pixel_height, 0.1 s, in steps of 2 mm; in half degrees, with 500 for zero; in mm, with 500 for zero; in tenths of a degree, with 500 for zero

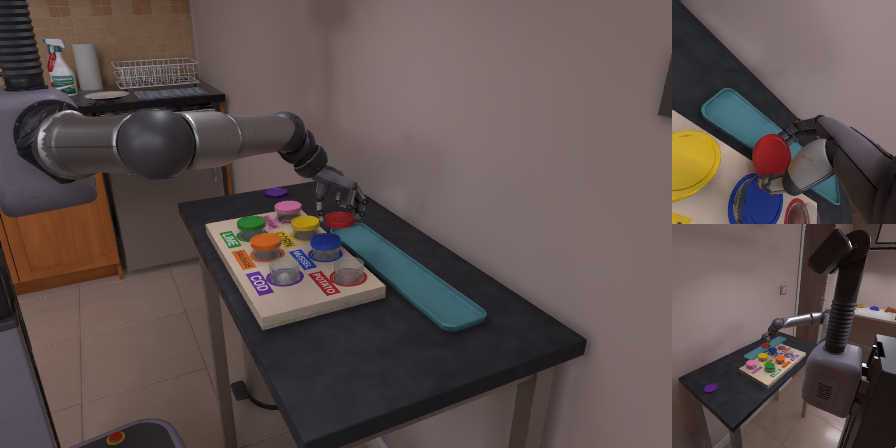R 0 387 936, 0 100 0, 97 0 23, 53, tips 12 7 104, 20 73 105, 6 72 105, -9 35 47. Base. Camera 1336, -1 40 92, 100 2 0

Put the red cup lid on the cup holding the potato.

R343231474500506500485t501512500i499494500m500494499r500500500 B500500500
